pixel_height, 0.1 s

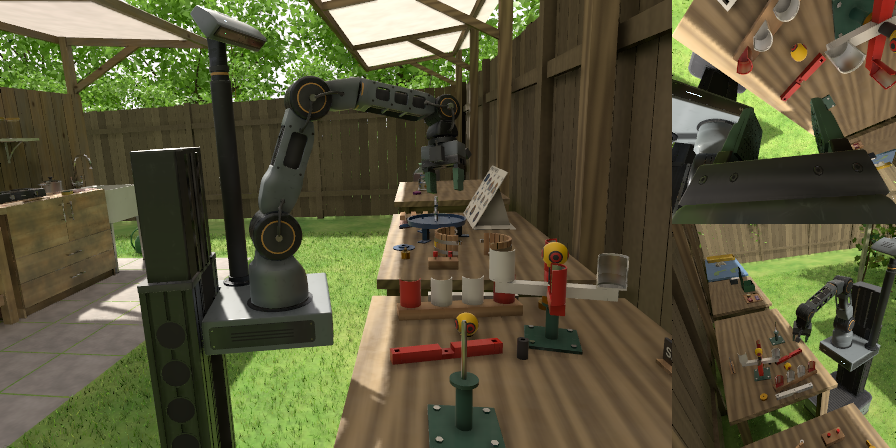R 260 137 1097, -2 96 -26, 81 -14 -58, 58. Base. Camera 468, -1 19 98, 100 5 0

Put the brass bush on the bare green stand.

R459197299493472503500 B500500500
